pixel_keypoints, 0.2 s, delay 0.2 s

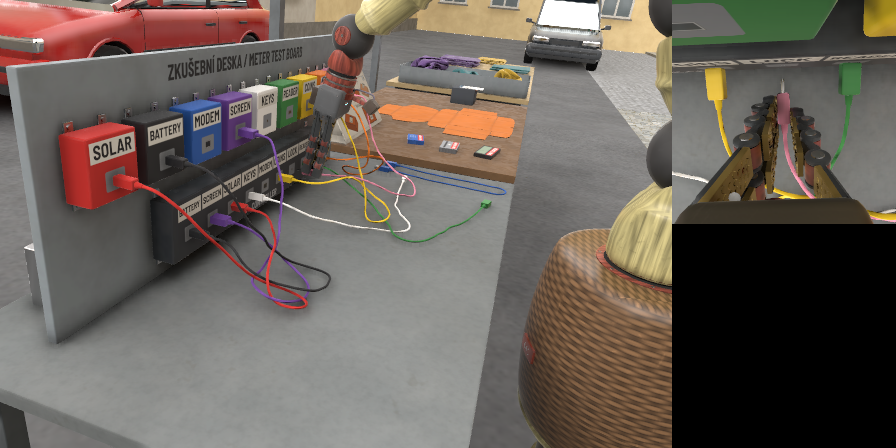R -46 -126 1149, -29 85 44, 34 -34 88, 11. Base. Camera 435, 8 -91 -39

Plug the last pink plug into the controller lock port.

R489333503472414505477409500 B500500500
